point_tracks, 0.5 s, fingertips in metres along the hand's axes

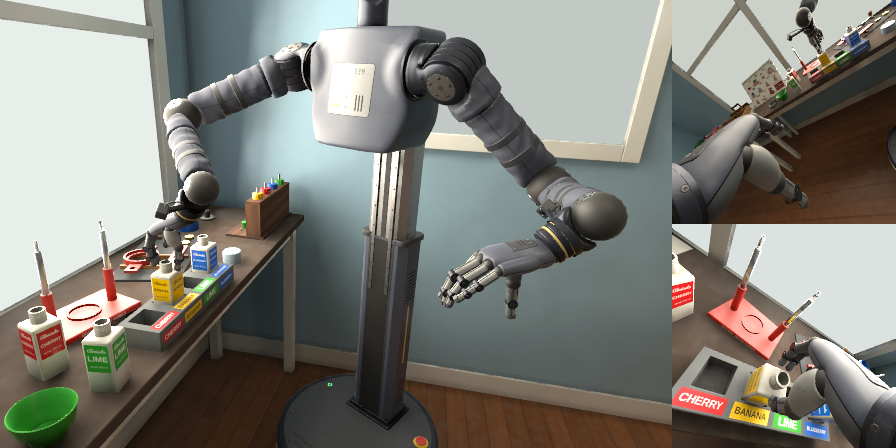R -400 92 1009, -5 94 34, -92 -17 34, 47, tips 15 16 124, 24 78 125, 6 78 125, -10 41 61, -22 40 55. L 234 130 702, -30 90 31, 95 28 12, 96, tips 15 12 123, 21 -106 124, 4 -106 125, -13 -107 122, -28 -104 102. Base. Camera 1362, 4 -94 -33
0: (160.9, 213.9, 0.967)
1: (176.8, 265.0, 0.997)
2: (154.4, 259.1, 1.020)
3 thumb: (0.015, 0.016, 0.124)
4 index: (0.024, 0.078, 0.125)
5 middle: (0.006, 0.078, 0.125)
6 ring: (-0.010, 0.041, 0.061)
7 little: (-0.022, 0.040, 0.055)
10: (508.6, 237.1, 0.665)
11: (509.6, 311.2, 0.709)
12: (444.9, 293.3, 0.695)
13 thumb: (0.015, 0.012, 0.123)
14 index: (0.021, -0.106, 0.124)
15 middle: (0.004, -0.106, 0.125)
16 ring: (-0.013, -0.107, 0.122)
17 little: (-0.028, -0.104, 0.102)
base: (0.000, 0.000, 0.000)

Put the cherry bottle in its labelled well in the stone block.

0: (160.5, 209.8, 0.964)
1: (176.6, 261.1, 0.994)
2: (153.8, 255.3, 1.017)
3 thumb: (0.015, 0.015, 0.124)
6 ring: (-0.010, 0.041, 0.065)
7 little: (-0.021, 0.039, 0.060)
